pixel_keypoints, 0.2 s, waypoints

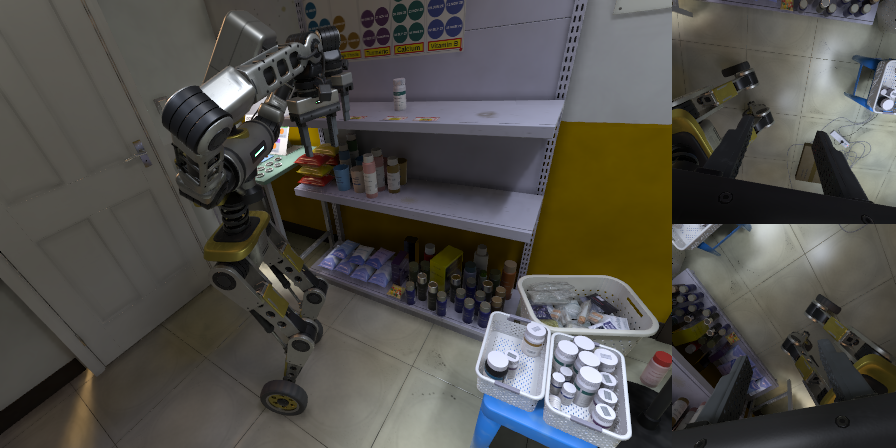R -34 -188 766, 16 83 53, -79 43 -43, 64. L 7 -337 987, 15 83 54, 75 26 -61, 57. Base. Camera 1448, -15 -83 -53

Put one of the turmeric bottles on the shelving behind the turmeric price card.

R476306500499375500470392500 L495276500511339500492337500 B545499473
